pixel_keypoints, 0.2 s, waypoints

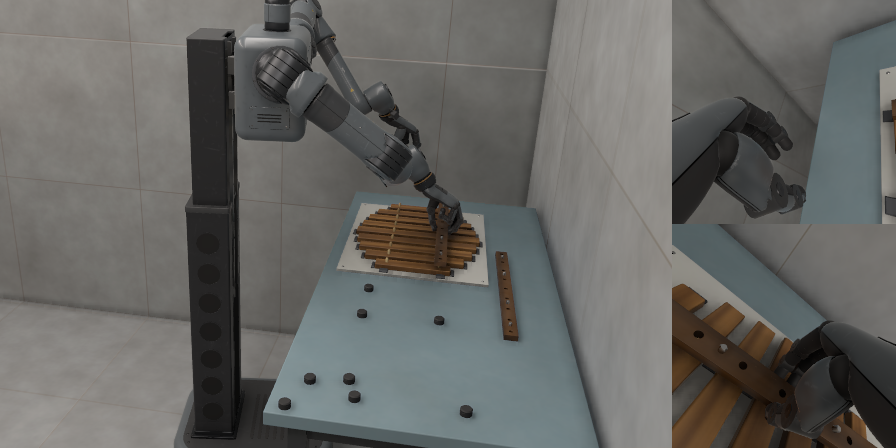R 305 9 2027, -4 93 37, 99 9 -13, 26, tips 17 25 123, 25 68 124, 6 68 125, -14 43 56. L 222 -226 2295, -5 93 37, -86 15 -48, 40, tips 17 -18 124, 26 -75 124, 6 -75 125, -13 -40 66. Base. Camera 814, 4 -92 -38

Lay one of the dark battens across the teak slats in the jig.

R609447501600505500610506501t501515496i499493498m500493498r500500500 L570340500560396501574393499t500500500i500500500m500499500r500500500 B500500500
